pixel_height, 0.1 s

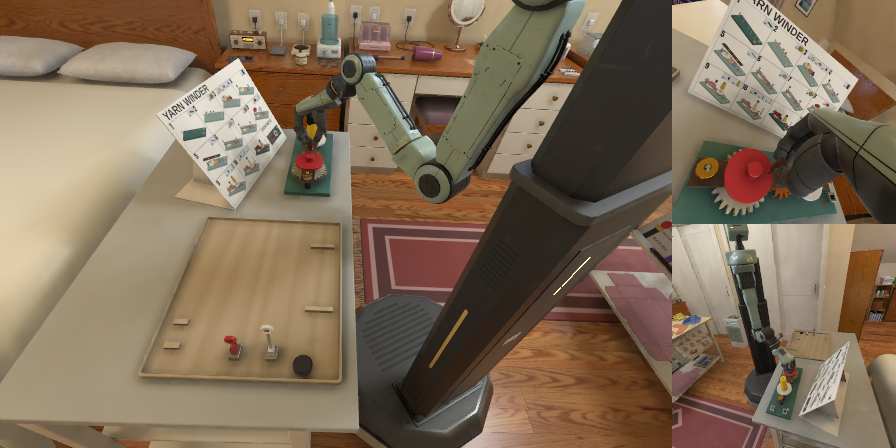R -53 509 875, -2 100 0, -89 -2 45, 10, tips 19 41 148, 31 71 150, 7 69 149, -13 51 67. Base. Camera 630, 4 70 71, 100 -5 0

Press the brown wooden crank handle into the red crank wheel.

R309140118500500500490t501522492i497485494m500490496r500499500 B500500500
